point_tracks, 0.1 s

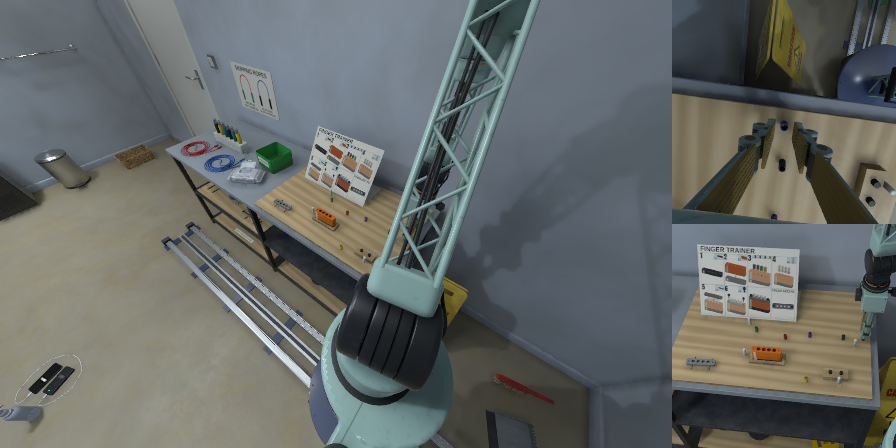R 326 40 1008, 0 66 75, -61 60 -52, 30. Base. Camera 860, 0 -66 -75
0: (414.4, 213.4, 0.917)
1: (409.8, 228.4, 1.021)
2: (404.9, 235.3, 0.995)
base: (0.000, 0.000, 0.000)

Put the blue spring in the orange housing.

0: (413.5, 215.8, 0.928)
1: (409.0, 230.3, 1.031)
2: (404.1, 237.2, 1.005)
